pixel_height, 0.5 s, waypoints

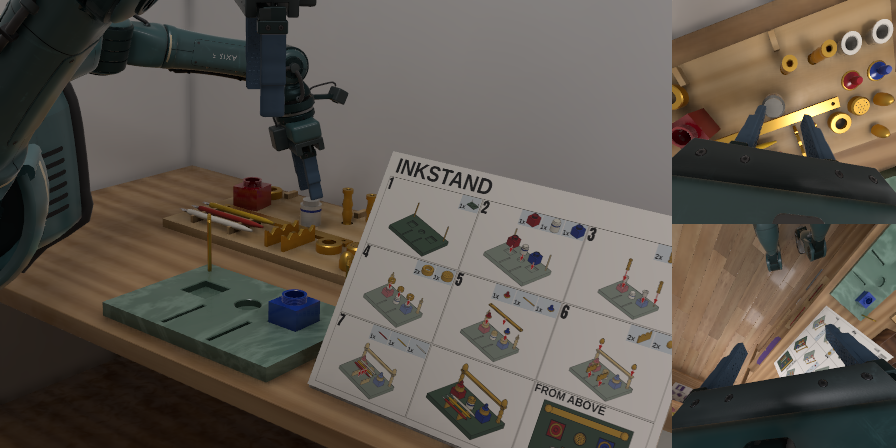R -60 211 1020, 0 100 0, -17 0 98, 110. L -27 527 1765, 21 98 5, 31 -2 -95, 50. Base. Camera 613, 1 32 95, 100 -3 0

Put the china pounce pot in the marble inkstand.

R263088401500500500500 L310183085501495502500 B500501500
